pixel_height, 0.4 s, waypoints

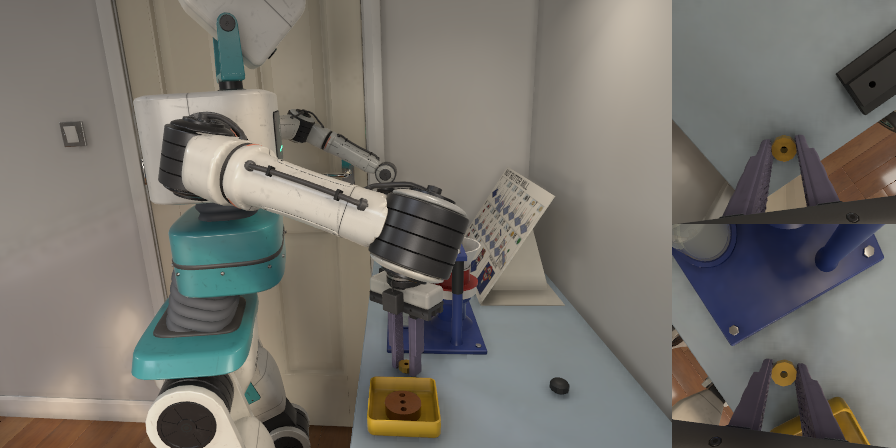R 103 480 722, 0 100 0, 70 0 -71, 29. L 138 479 1324, 0 100 0, -58 0 -81, 29. Base. Camera 495, -2 27 96, 100 6 0

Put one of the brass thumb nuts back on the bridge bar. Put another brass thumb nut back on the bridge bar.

R406346050500499500490 L388247037500496500472
